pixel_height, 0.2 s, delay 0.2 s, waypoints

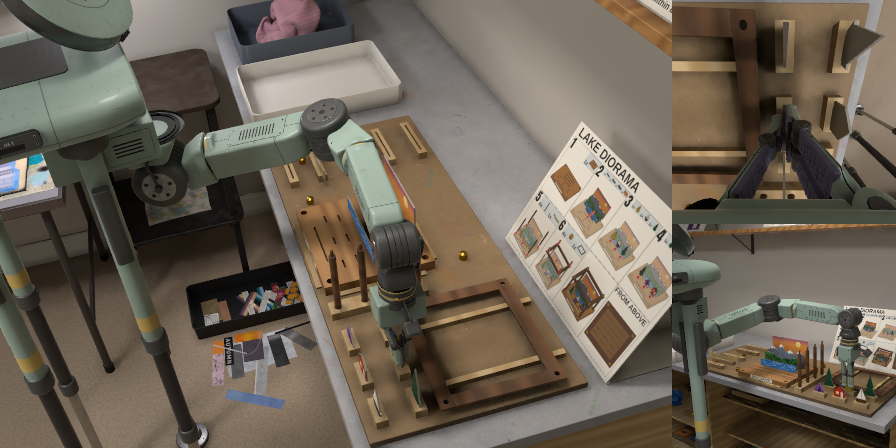R 21 1059 934, 0 100 0, -97 0 -26, 2. Base. Camera 1126, -6 63 77, 100 9 0

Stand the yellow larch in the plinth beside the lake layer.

R399347072501500499498 B500500500
